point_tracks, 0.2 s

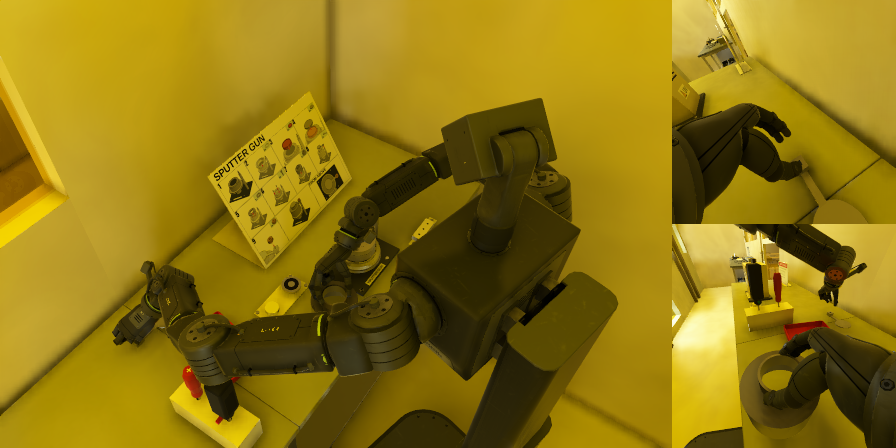R -4 164 1343, 17 97 16, -96 19 -18, 52, tips 12 7 104, 20 71 105, 5 73 105, -8 35 47, -18 35 43. L -475 244 1361, -30 41 86, 67 -56 49, 36, tips 12 -15 104, 20 -63 105, 5 -64 105, -8 -33 56, -18 -33 50. Base. Camera 1249, 0 -66 -75
0: (324.6, 243.8, 1.324)
1: (348.6, 291.1, 1.350)
2: (318.2, 297.9, 1.337)
3: (0.012, 0.007, 0.104)
4: (0.020, 0.071, 0.105)
5: (0.005, 0.073, 0.105)
6: (-0.008, 0.035, 0.047)
7: (-0.018, 0.035, 0.043)
10: (130.5, 314.2, 1.258)
11: (140.6, 320.5, 1.375)
12: (120.3, 336.0, 1.348)
13: (0.012, -0.015, 0.104)
14: (0.020, -0.063, 0.105)
15: (0.005, -0.064, 0.105)
16: (-0.008, -0.033, 0.056)
17: (-0.018, -0.033, 0.050)
base: (0.000, 0.000, 0.000)

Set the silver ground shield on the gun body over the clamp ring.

0: (328.8, 219.6, 1.307)
1: (350.1, 268.4, 1.332)
2: (325.6, 273.9, 1.322)
3: (0.015, 0.040, 0.098)
4: (0.018, 0.055, 0.103)
5: (0.005, 0.056, 0.102)
6: (-0.009, 0.035, 0.048)
10: (130.7, 314.1, 1.257)
11: (140.7, 320.5, 1.375)
12: (120.4, 336.0, 1.347)
13: (0.013, -0.015, 0.105)
17: (-0.018, -0.033, 0.049)
